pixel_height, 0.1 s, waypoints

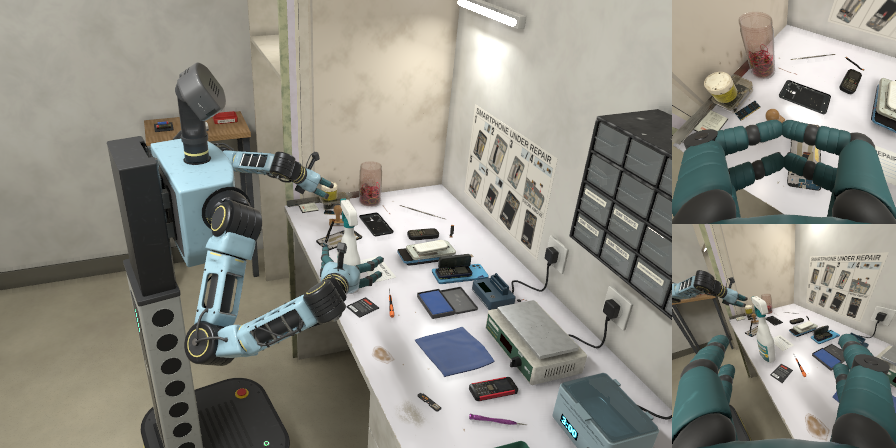R 39 795 1191, 27 20 94, 96 2 -28, 112, tips 19 -66 131, 19 66 131, -19 66 131, -19 -66 131. L -30 918 1808, 59 64 50, 67 -4 -74, 0, tips 19 4 109, 19 -8 109, -19 -7 109, -19 7 109. Base. Camera 1087, 0 50 87, 100 0 0

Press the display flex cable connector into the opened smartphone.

R350262292500500500500 L327209111498472498500t500498499i500503498m500502499r500498499 B500500500
